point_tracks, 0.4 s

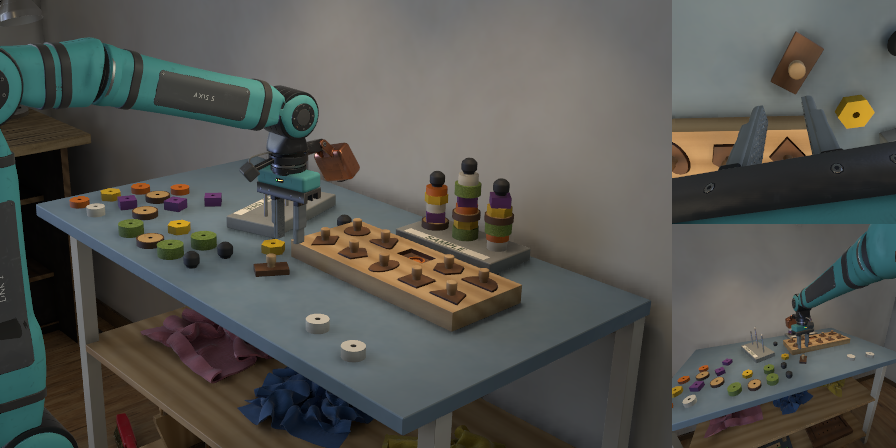R -85 18 1748, -1 94 34, -79 -21 58, 36. Camera 1512, 1 -94 -34
0: (287.5, 168.9, 1.708)
1: (299.9, 236.2, 1.732)
2: (276.4, 229.4, 1.765)

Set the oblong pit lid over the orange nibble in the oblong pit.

0: (269.7, 176.1, 1.704)
1: (281.4, 243.8, 1.726)
2: (259.8, 236.3, 1.761)
